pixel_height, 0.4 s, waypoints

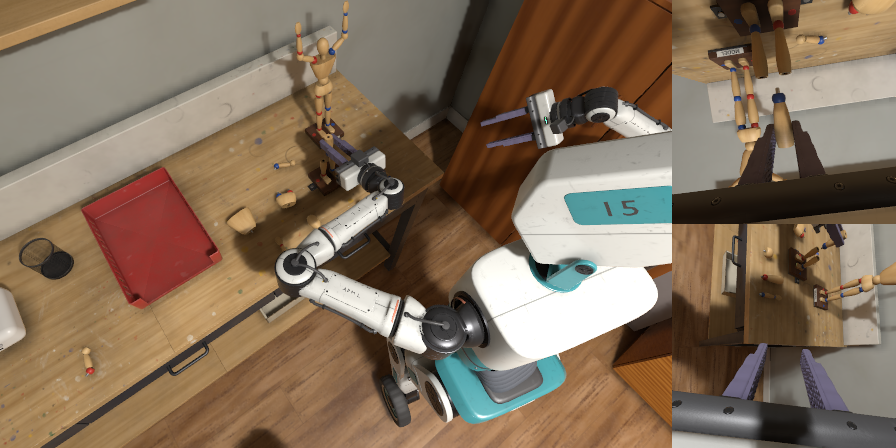R 434 815 711, -64 71 29, -36 -61 71, 50. L -1 853 705, -58 22 78, -80 0 -59, 25. Base. Camera 1040, 2 88 47, 100 -2 0

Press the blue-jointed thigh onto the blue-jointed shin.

R489133225500500500500 L333139177504501503475 B500500500
